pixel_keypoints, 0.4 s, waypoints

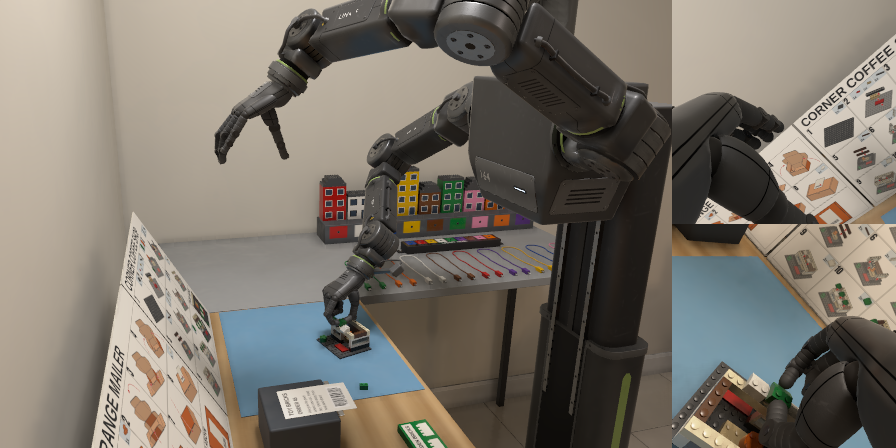R 8 215 1240, -7 98 17, -82 4 -56, 6, tips 14 25 91, 15 49 92, 6 37 54, -8 36 48, -18 35 44. L -131 -110 928, -1 96 29, 96 -7 27, 81, tips 13 10 103, 18 -89 104, 3 -90 105, -11 -90 102, -24 -88 86. Base. Camera 1412, 1 -96 -29

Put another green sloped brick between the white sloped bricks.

R505571501507651499499653503t500504498i501494496m500500500r500500500l500500500 L415280500 B500500500
